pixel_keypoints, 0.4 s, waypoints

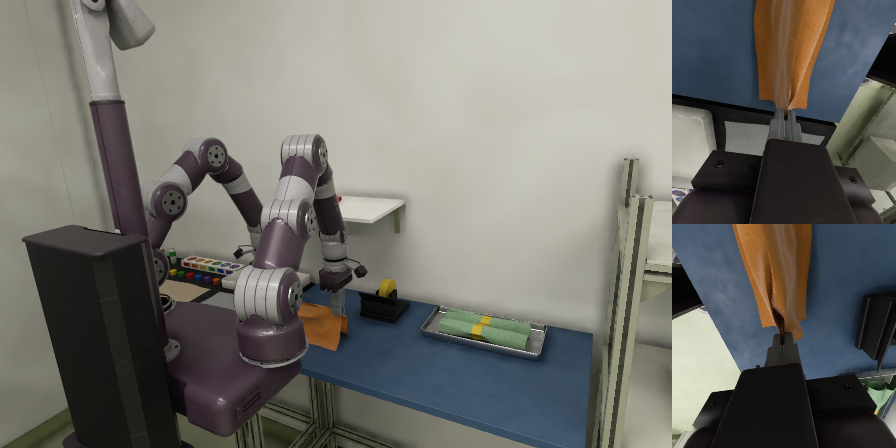R 6 237 1224, 6 96 27, 51 -26 82, 4. L -203 218 1344, 6 96 26, -49 26 -83, 3. Base. Camera 1480, -6 -96 -27

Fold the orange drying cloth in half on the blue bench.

R499556461497623454503616461 L428539468428599467432596462 B500500500
